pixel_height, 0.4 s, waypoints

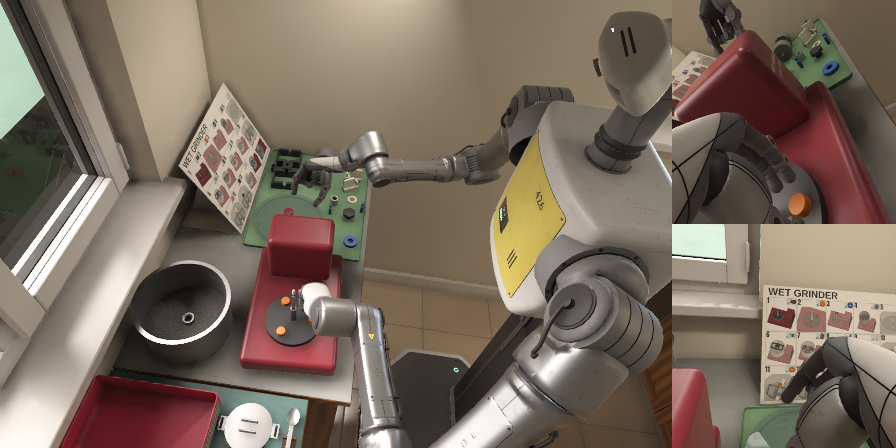R -14 897 867, -33 86 -38, -86 -11 50, 34, tips 13 16 134, 16 85 135, 7 47 80, -11 43 71. L 26 988 546, -12 99 3, 20 5 -98, 32, tips 15 -26 134, 25 -75 135, 7 -74 135, -11 -72 132. Base. Camera 1101, 6 76 65, 100 -8 0

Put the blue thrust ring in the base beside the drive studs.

R324208157499535494500t500500500i500500500m500500500r500500500 L327326161505475500499t500499500i500500500m500500501r500497500 B500500500
